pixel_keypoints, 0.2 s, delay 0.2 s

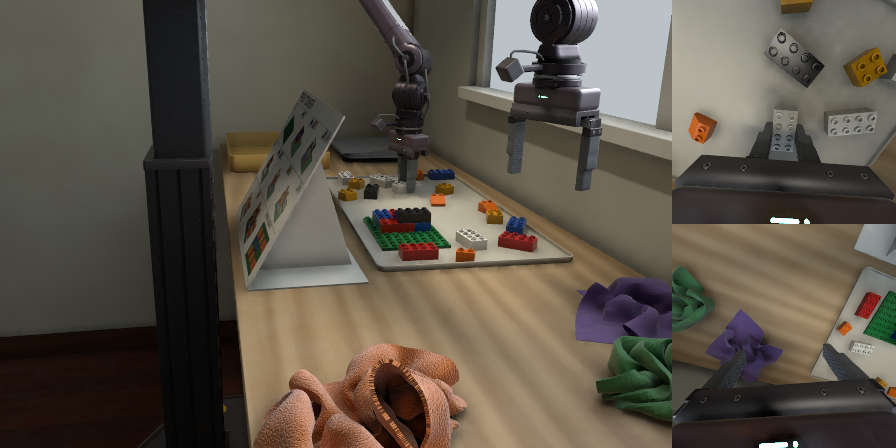R 297 -72 928, -1 96 29, -54 -25 80, 110. L 170 -99 1584, -1 96 29, -40 -27 88, 30. Base. Camera 394, 1 -96 -29

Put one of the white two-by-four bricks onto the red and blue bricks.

R718293500 L573348463568424455574427473 B500500500
